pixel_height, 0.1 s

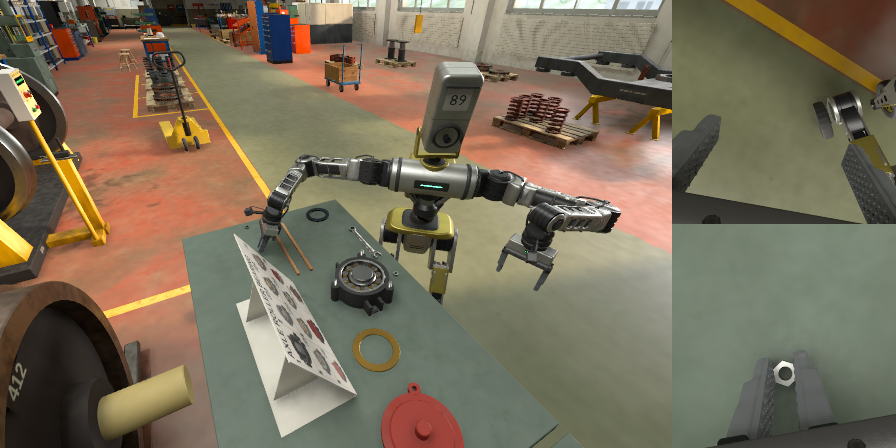R -283 755 918, -38 92 -13, -31 0 95, 16. L 539 649 657, 0 100 0, -69 0 72, 96. Base. Camera 774, 0 58 82, 100 0 0

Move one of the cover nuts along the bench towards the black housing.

R260246019500500500510 B500500500
